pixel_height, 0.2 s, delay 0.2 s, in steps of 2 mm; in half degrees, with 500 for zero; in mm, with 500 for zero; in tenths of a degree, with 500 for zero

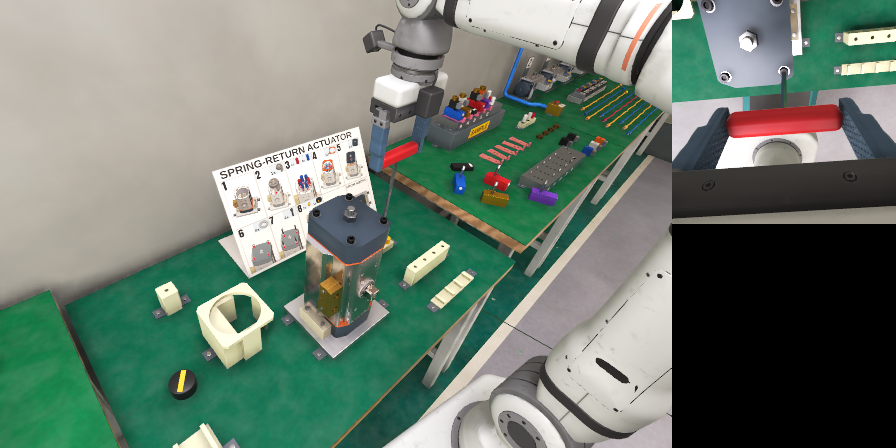R 121 282 513, 0 100 -1, 73 0 68, 89. Base. Camera 1451, 5 65 76, 100 -8 0

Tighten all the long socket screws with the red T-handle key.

R396154583500500500490
